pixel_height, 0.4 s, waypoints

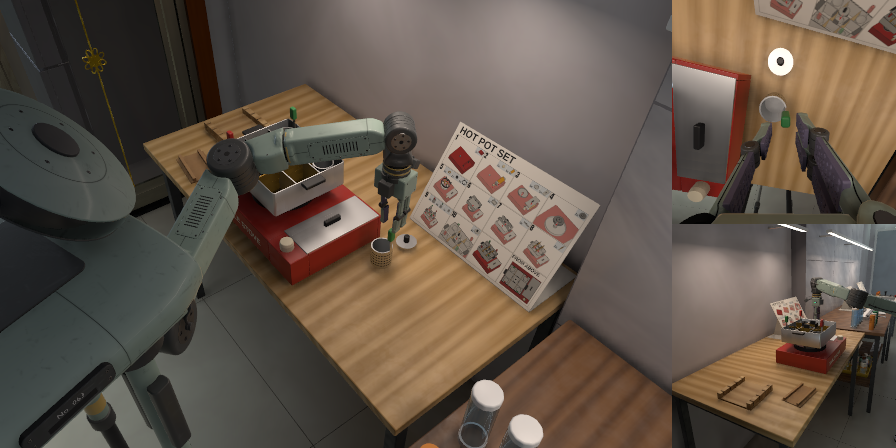R 135 914 997, 0 100 0, 77 0 -64, 30. Base. Camera 1080, 0 68 73, 100 0 0

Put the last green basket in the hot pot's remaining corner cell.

R390234110500501499500 B500500500
